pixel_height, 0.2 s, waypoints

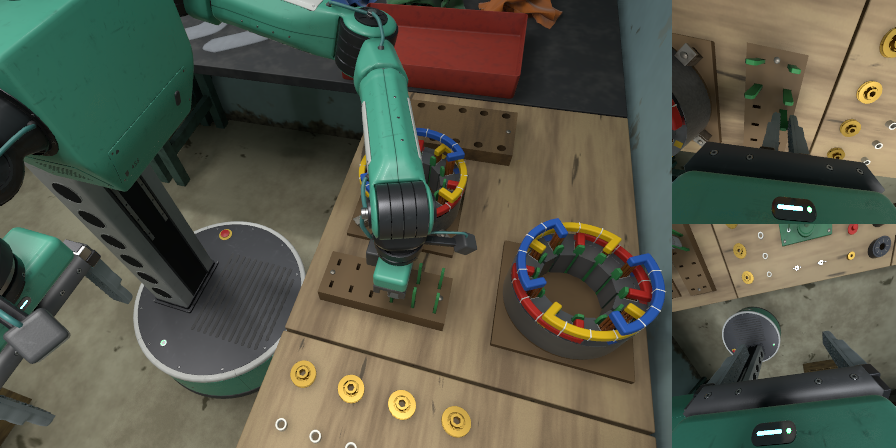R -278 368 137, 0 100 0, -32 0 -95, 110. L 40 642 328, -1 100 0, -31 0 -95, 12. Base. Camera 729, -8 81 58, 100 9 0

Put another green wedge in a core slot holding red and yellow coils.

R079348361500500500500 L394285088500500500496 B500500500
